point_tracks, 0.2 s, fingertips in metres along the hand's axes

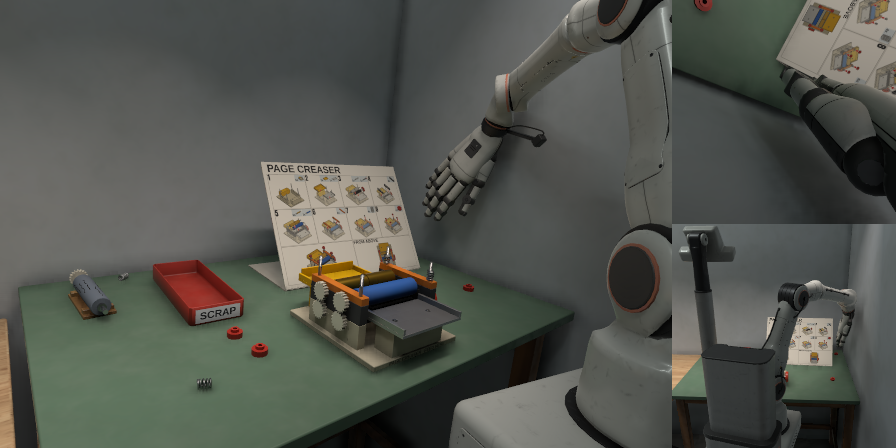R 398 -84 1144, 41 49 77, -85 52 12, 42, tips 79 148 105, 38 204 137, 6 218 145, -25 206 138, -57 174 121. Base. Camera 335, 8 -98 -20
0: (473.6, 165.9, 1.052)
1: (490.6, 186.2, 1.141)
2: (470.5, 198.2, 1.148)
3 thumb: (0.079, 0.148, 0.105)
4 index: (0.038, 0.204, 0.137)
5 middle: (0.006, 0.218, 0.145)
6 ring: (-0.025, 0.206, 0.138)
7 little: (-0.057, 0.174, 0.121)
base: (0.000, 0.000, 0.000)

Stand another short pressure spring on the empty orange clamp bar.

0: (465.7, 173.7, 1.076)
1: (484.1, 192.6, 1.162)
2: (464.4, 204.5, 1.171)
3 thumb: (0.079, 0.148, 0.106)
4 index: (0.038, 0.204, 0.138)
5 middle: (0.006, 0.217, 0.145)
7 little: (-0.057, 0.175, 0.121)
